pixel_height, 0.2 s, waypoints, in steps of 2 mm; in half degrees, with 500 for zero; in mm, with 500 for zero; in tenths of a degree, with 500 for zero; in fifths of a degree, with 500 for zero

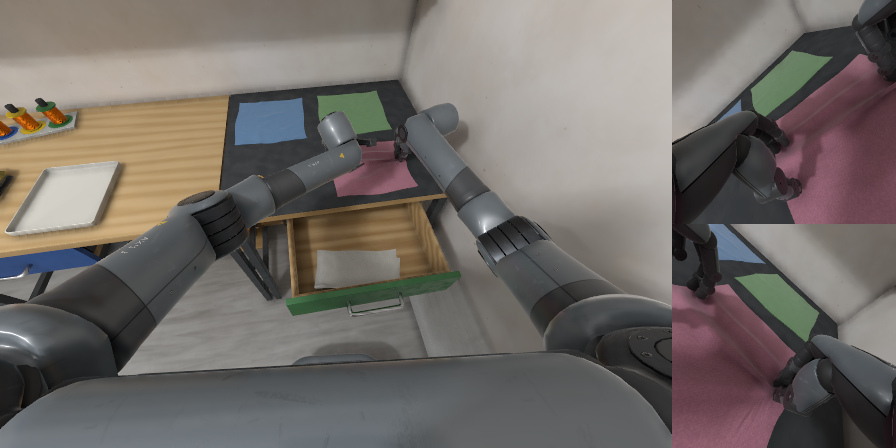R 206 573 634, 0 100 0, -24 0 97, 0, tips 16 34 123, 24 48 124, 6 46 124, -14 43 56. L 9 569 603, -1 100 1, 8 1 -100, 50, tips 17 -13 124, 27 -80 125, 6 -80 124, -13 -40 66. Base. Head -3 57. Camera 1389, 0 84 54, 100 0 0

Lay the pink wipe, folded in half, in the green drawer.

R398155407t505531486i499483492m500488492r500500500 L338160409500500500499t500500500i500500500m500501500r500500500
